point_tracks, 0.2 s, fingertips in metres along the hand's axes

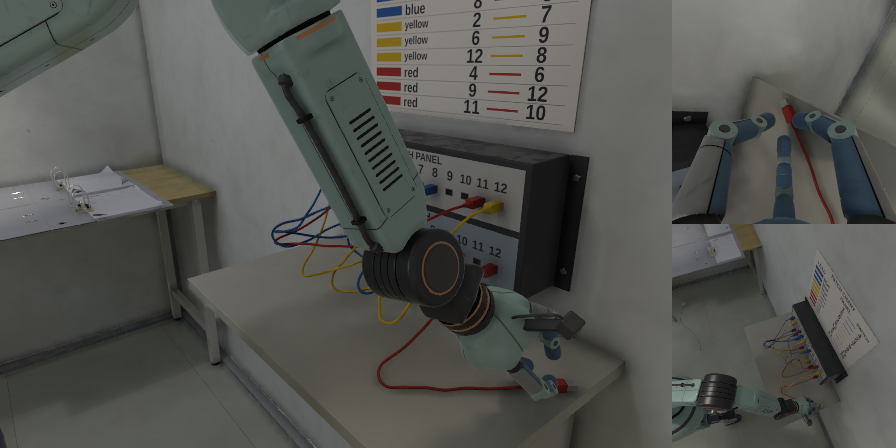R 248 171 594, 70 53 49, -60 80 -1, 24, tips 0 -20 147, 17 10 147, -17 10 147. Base. Camera 414, -3 -94 -34
0: (485.5, 321.9, 0.535)
1: (550.2, 349.5, 0.594)
2: (528.5, 378.6, 0.594)
3 thumb: (0.000, -0.020, 0.147)
4 index: (0.017, 0.010, 0.147)
5 middle: (-0.017, 0.010, 0.147)
base: (0.000, 0.000, 0.000)

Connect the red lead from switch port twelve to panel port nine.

0: (499.1, 331.0, 0.546)
1: (560.7, 356.8, 0.606)
2: (539.5, 385.6, 0.605)
5 middle: (-0.017, 0.010, 0.146)
